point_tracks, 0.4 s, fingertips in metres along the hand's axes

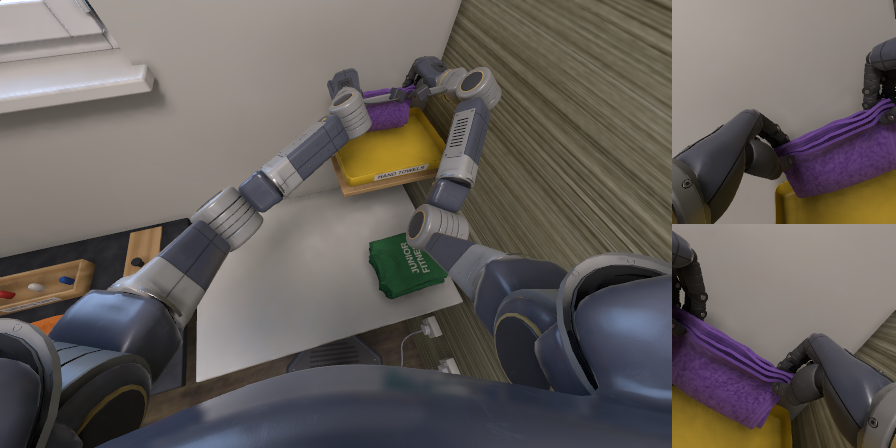R 203 -382 684, -24 -2 97, -22 -97 -7, 6, tips 16 31 125, 22 52 126, 4 52 126, -12 47 122, -28 90 109. L 49 -345 663, 15 -10 98, 22 97 7, 6, tips 16 -35 125, 21 -57 126, 4 -55 126, -13 -47 121, -28 -50 110. Base. Head -6 60. Camera 1665, 0 -50 -87
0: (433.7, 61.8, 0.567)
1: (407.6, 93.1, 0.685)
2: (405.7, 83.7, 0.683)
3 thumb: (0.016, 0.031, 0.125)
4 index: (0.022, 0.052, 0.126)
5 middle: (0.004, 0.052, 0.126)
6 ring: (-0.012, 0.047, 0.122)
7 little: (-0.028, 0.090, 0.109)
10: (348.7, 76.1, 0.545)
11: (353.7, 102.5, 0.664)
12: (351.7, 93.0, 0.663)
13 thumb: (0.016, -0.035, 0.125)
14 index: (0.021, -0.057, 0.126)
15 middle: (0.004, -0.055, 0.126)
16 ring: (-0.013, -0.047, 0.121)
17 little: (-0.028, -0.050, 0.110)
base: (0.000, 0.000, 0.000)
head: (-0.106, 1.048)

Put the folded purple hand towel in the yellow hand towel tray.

0: (433.5, 68.1, 0.574)
1: (407.4, 96.7, 0.691)
2: (406.1, 89.6, 0.690)
3 thumb: (0.016, 0.052, 0.118)
4 index: (0.020, 0.041, 0.122)
5 middle: (0.004, 0.046, 0.123)
10: (349.2, 82.8, 0.552)
11: (353.9, 106.2, 0.671)
12: (352.3, 98.7, 0.669)
13 thumb: (0.017, -0.054, 0.118)
14 index: (0.020, -0.045, 0.122)
15 middle: (0.005, -0.048, 0.123)
16 ring: (-0.012, -0.046, 0.121)
